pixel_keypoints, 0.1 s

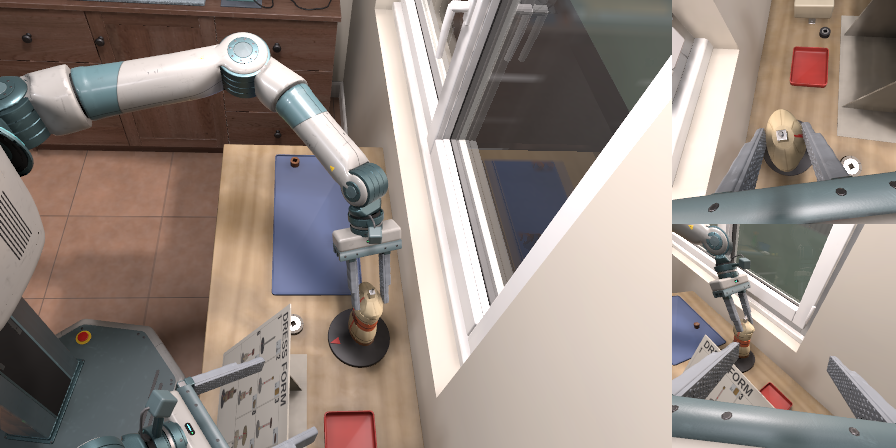R -82 259 776, 72 -12 68, 61 57 -55, 128. L 72 158 1102, 7 89 44, -95 19 -23, 52. Base. Camera 1189, 8 -57 -81

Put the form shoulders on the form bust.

R372807500 L530537502519616503547606501 B500500500
